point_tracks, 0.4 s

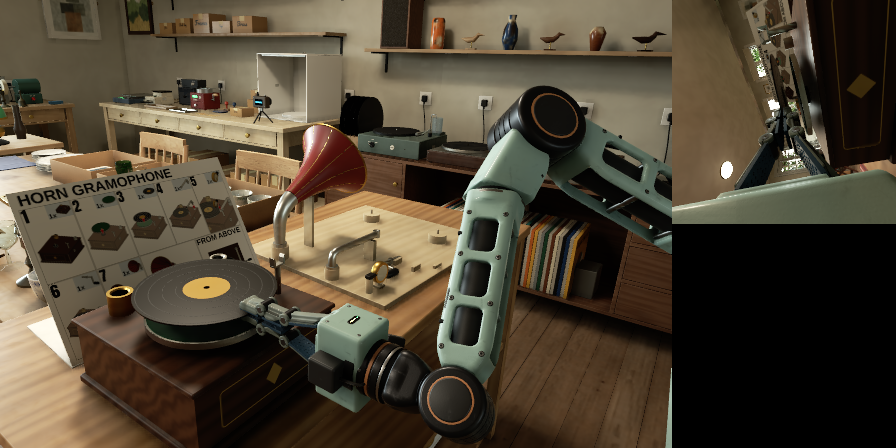R -104 114 636, -80 -24 54, -4 93 35, 2. Base. Camera 1291, 2 -94 -33
0: (328.4, 344.6, 0.570)
1: (255.3, 303.0, 0.632)
2: (255.6, 317.3, 0.639)
base: (0.000, 0.000, 0.000)

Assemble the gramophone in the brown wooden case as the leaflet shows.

0: (329.4, 346.1, 0.571)
1: (256.2, 309.5, 0.636)
2: (257.0, 323.0, 0.642)
